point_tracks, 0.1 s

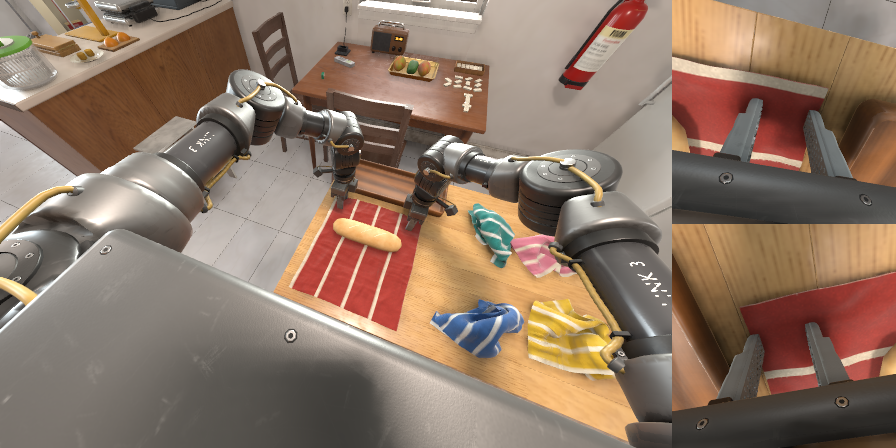R 257 -8 768, 0 53 85, -37 79 -50, 40. L 25 -85 817, 0 54 84, 37 -78 50, 40. Base. Camera 1497, 0 -54 -84
0: (421.5, 198.9, 0.666)
1: (411.7, 214.0, 0.783)
2: (408.2, 227.7, 0.753)
10: (342.7, 176.3, 0.716)
11: (344.6, 193.9, 0.832)
12: (338.8, 205.9, 0.802)
base: (0.000, 0.000, 0.000)

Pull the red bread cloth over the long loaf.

0: (421.3, 199.1, 0.667)
1: (411.4, 214.8, 0.782)
2: (408.2, 227.2, 0.755)
10: (342.7, 176.8, 0.718)
11: (344.4, 194.7, 0.832)
12: (339.1, 205.8, 0.805)
